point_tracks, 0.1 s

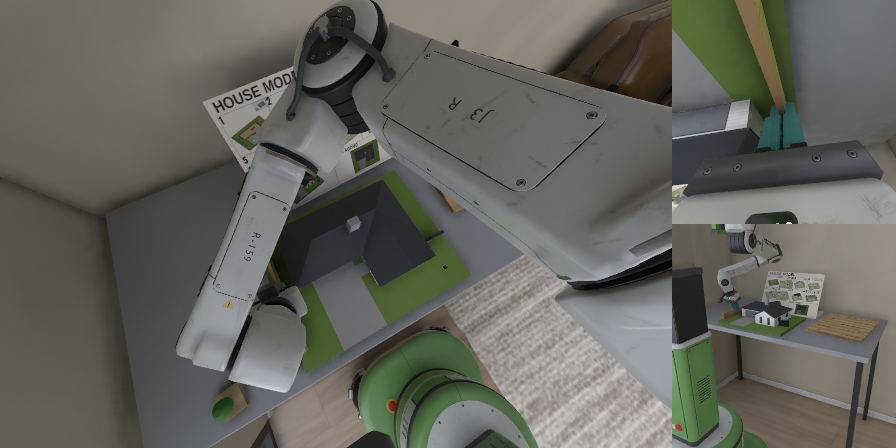R -124 149 495, -20 -3 98, -89 43 -17, 7. Base. Head -29 69. Camera 1349, 0 -36 -93
0: (275.7, 313.6, 0.377)
1: (284.6, 287.7, 0.497)
2: (273.3, 293.5, 0.493)
base: (0.000, 0.000, 0.000)
head: (-0.498, 1.199)

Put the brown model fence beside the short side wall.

0: (276.7, 314.3, 0.380)
1: (283.8, 289.0, 0.499)
2: (275.5, 293.3, 0.496)
head: (-0.499, 1.197)
